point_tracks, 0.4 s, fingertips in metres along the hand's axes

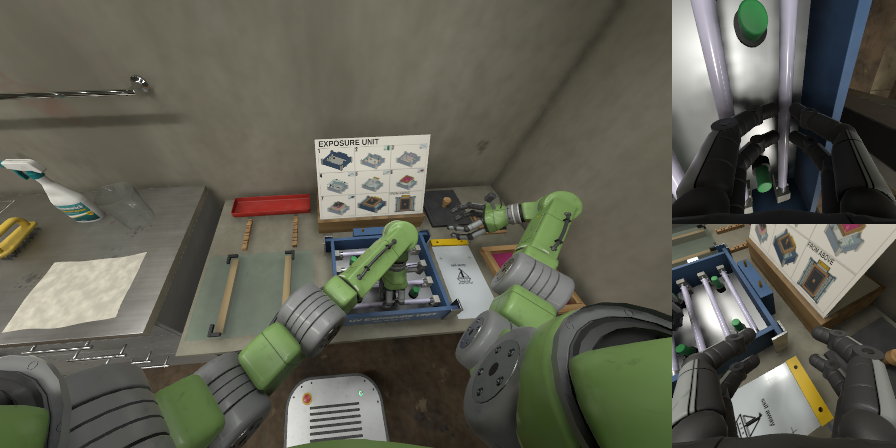R 410 -4 772, -69 15 71, 43 -70 57, 62, tips 18 -39 146, 18 39 147, -18 39 147, -18 -39 147. L 172 243 720, 3 84 54, 8 54 -84, 10, tips 19 13 147, 18 -13 147, -18 -13 147, -18 14 147. Base. Camera 769, 0 -63 -78
0: (495.7, 215.8, 0.687)
1: (452.4, 230.2, 0.749)
2: (455.5, 213.7, 0.795)
3 thumb: (0.018, -0.039, 0.146)
4 index: (0.018, 0.039, 0.147)
5 middle: (-0.018, 0.039, 0.147)
6 ring: (-0.018, -0.039, 0.147)
10: (392.8, 271.4, 0.655)
11: (389.9, 302.4, 0.707)
12: (387.3, 294.8, 0.732)
13 thumb: (0.019, 0.013, 0.147)
14 index: (0.018, -0.013, 0.147)
15 middle: (-0.018, -0.013, 0.147)
16 ring: (-0.018, 0.014, 0.147)
base: (0.000, 0.000, 0.000)

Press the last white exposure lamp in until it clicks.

0: (495.7, 215.7, 0.687)
1: (452.4, 230.3, 0.749)
2: (455.5, 213.6, 0.796)
3 thumb: (0.018, -0.038, 0.146)
4 index: (0.018, 0.039, 0.146)
10: (393.9, 273.5, 0.647)
11: (389.9, 301.4, 0.710)
12: (388.1, 296.0, 0.726)
13 thumb: (0.019, 0.004, 0.147)
14 index: (0.018, -0.005, 0.147)
15 middle: (-0.018, -0.005, 0.147)
16 ring: (-0.018, 0.006, 0.147)
